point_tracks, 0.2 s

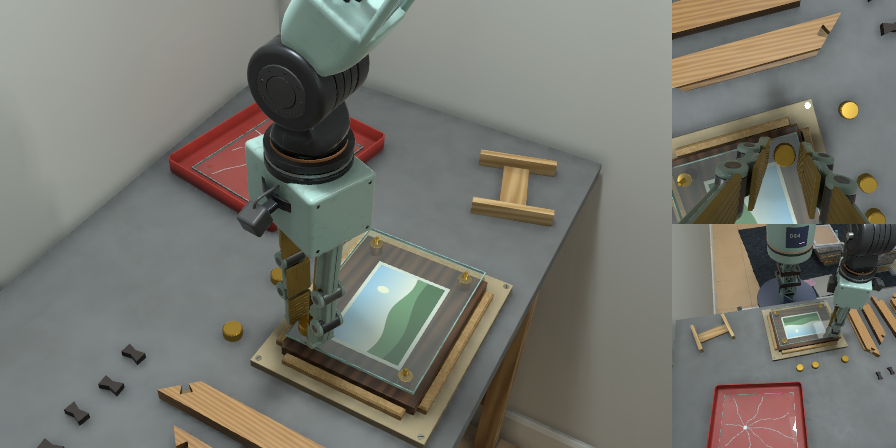R -32 109 965, -2 74 68, -60 -55 58, 34. Camera 808, 2 -74 -68
0: (308.1, 242.1, 0.884)
1: (321.5, 329.1, 0.949)
2: (295.1, 300.7, 0.981)

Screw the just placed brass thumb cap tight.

0: (308.2, 242.1, 0.884)
1: (327.2, 324.5, 0.955)
2: (289.4, 305.0, 0.976)
